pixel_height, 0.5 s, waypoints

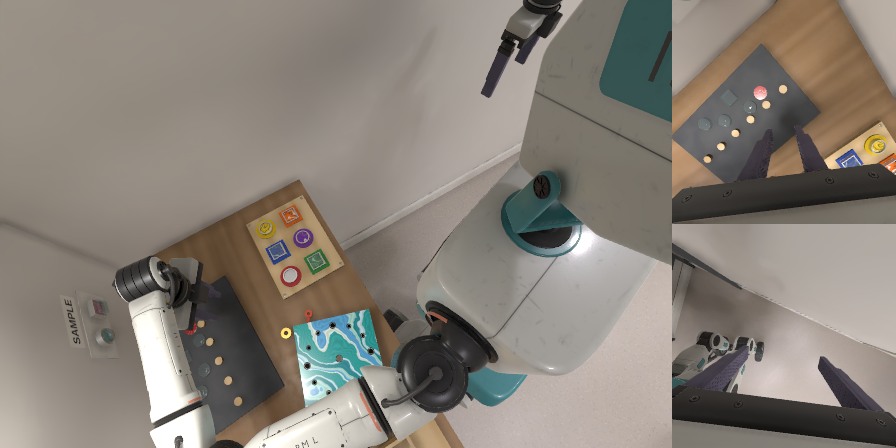R 360 612 634, 0 100 0, 70 0 71, 128. L -330 752 125, 1 100 1, 0 -1 100, 40. Base. Camera 835, -6 92 39, 100 6 0

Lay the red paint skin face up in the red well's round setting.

R504073223500500500500 L182325055500522501500 B500500500
